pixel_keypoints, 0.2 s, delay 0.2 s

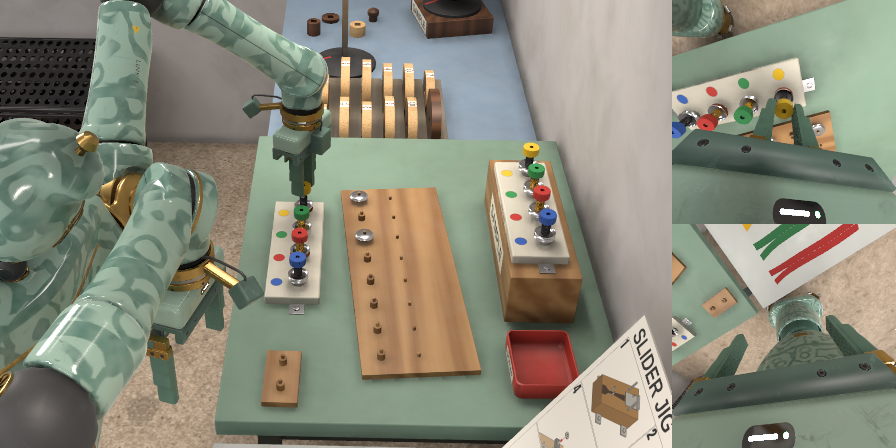R -162 147 1095, -1 79 61, -32 57 -75, 110. L -55 -68 1627, -1 80 60, 48 -53 70, 24. Base. Camera 1014, 1 -79 -61

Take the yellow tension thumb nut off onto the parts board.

L465338496471425494461438500 B500500500
